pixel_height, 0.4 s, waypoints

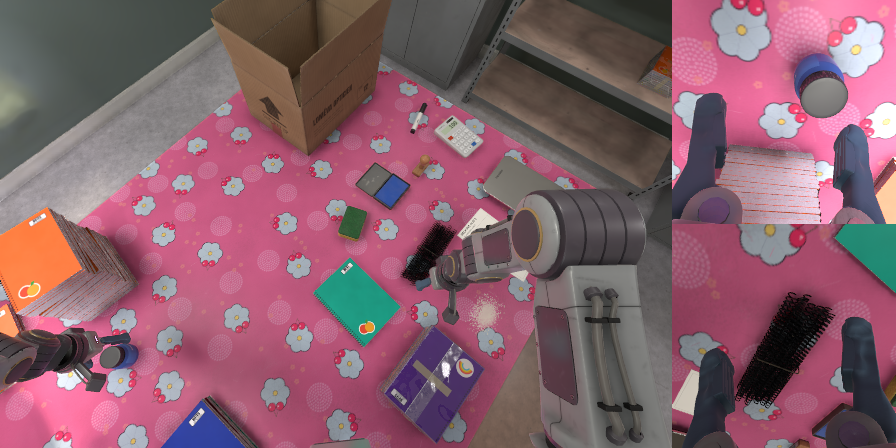R 244 734 132, 0 100 0, -100 0 -9, 72. L -507 727 -16, 0 100 0, -81 0 -59, 72. Base. Camera 1297, 0 93 36, 100 0 0

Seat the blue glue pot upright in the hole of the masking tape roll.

R437283563500500500500 L098357522500495501500 B500500500
